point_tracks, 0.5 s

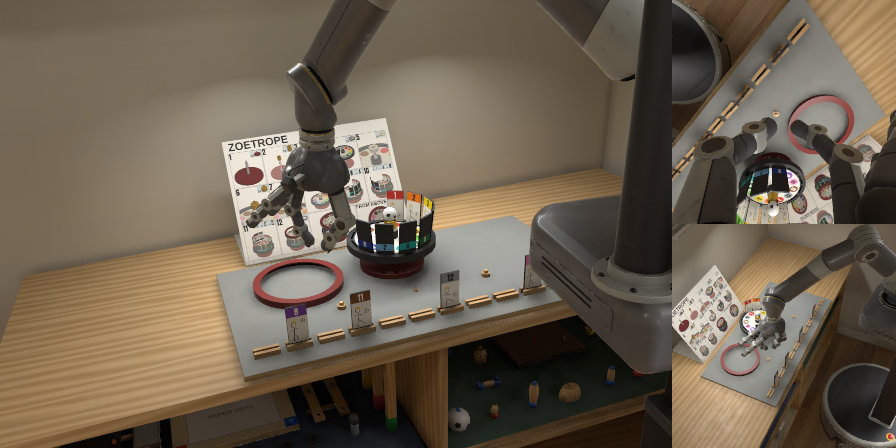R -33 24 1108, -1 89 45, -85 -24 46, 16, tips 0 -21 176, 30 124 157, 0 19 178, -30 125 157. Base. Camera 1414, -7 -91 -40
0: (316.3, 174.7, 1.055)
1: (325.3, 239.1, 1.100)
2: (308.3, 234.1, 1.117)
3: (0.000, -0.021, 0.176)
4: (0.030, 0.124, 0.157)
5: (0.000, 0.019, 0.178)
6: (-0.030, 0.125, 0.157)
base: (0.000, 0.000, 0.000)

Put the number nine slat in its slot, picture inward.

0: (286.2, 209.7, 0.988)
1: (294.2, 277.2, 1.033)
2: (288.4, 265.7, 1.064)
3: (0.000, -0.021, 0.175)
4: (0.030, 0.125, 0.156)
